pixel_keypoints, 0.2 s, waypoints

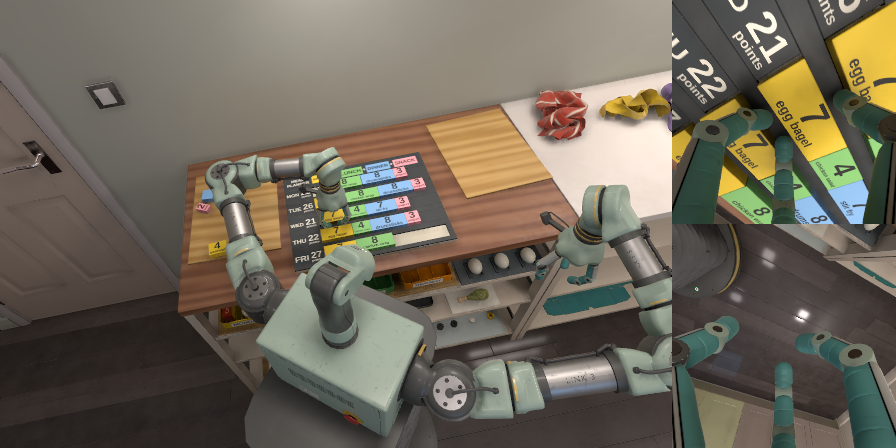R 526 110 958, 10 60 79, 99 -14 -2, 48, tips 0 -54 147, 18 11 147, -19 10 147. L -6 -11 1287, 7 62 78, -17 -76 62, 49, tips 0 58 147, 17 -11 147, -16 -10 147. Base. Camera 1041, -10 -61 -79

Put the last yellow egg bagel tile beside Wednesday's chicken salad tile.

R744526500709573500742567500t500500499i500500501m500500500 L492447492493474495497502489t500506501i500500500m501500500 B500500499
